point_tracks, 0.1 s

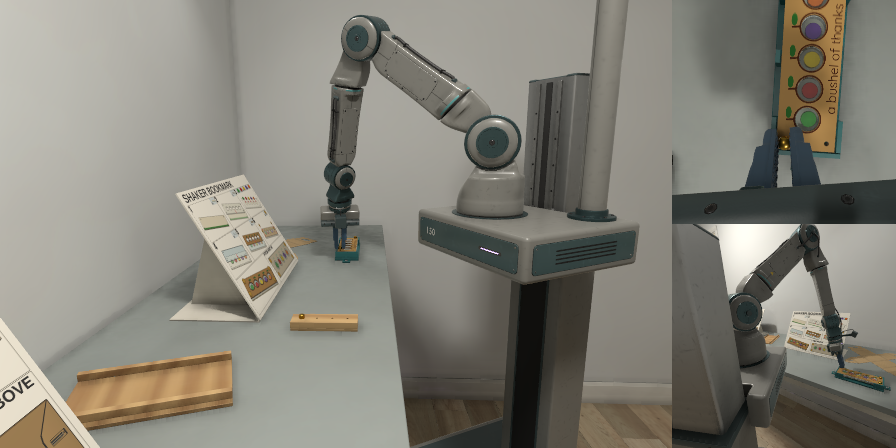R 12 60 1271, 1 88 48, 100 -4 6, 10. Base. Camera 362, -3 -98 -20
0: (338.7, 207.3, 1.213)
1: (333.9, 243.0, 1.270)
2: (343.8, 242.6, 1.272)
base: (0.000, 0.000, 0.000)

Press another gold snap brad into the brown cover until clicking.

0: (338.8, 208.1, 1.214)
1: (335.5, 243.7, 1.271)
2: (342.3, 243.4, 1.273)
